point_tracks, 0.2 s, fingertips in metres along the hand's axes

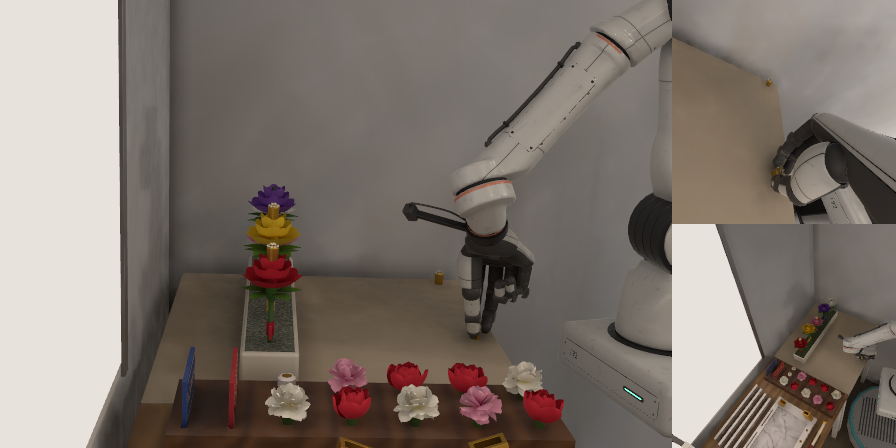R 238 166 1546, -5 97 24, 40 -20 89, 11, tips 22 49 177, 34 82 178, 9 80 178, -14 57 93, -30 55 84. Base. Camera 553, 5 -97 -24
0: (482.1, 253.1, 1.517)
1: (473.6, 324.2, 1.533)
2: (478.4, 318.7, 1.560)
3 thumb: (0.022, 0.049, 0.177)
4 index: (0.034, 0.082, 0.178)
5 middle: (0.009, 0.080, 0.178)
6 ring: (-0.014, 0.057, 0.093)
7 little: (-0.030, 0.055, 0.084)
base: (0.000, 0.000, 0.000)

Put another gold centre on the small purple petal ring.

0: (482.0, 252.7, 1.517)
1: (474.4, 322.9, 1.537)
2: (477.5, 319.4, 1.555)
3 thumb: (0.022, 0.054, 0.176)
4 index: (0.034, 0.079, 0.177)
5 middle: (0.009, 0.077, 0.177)
6 ring: (-0.014, 0.057, 0.090)
7 little: (-0.029, 0.055, 0.080)
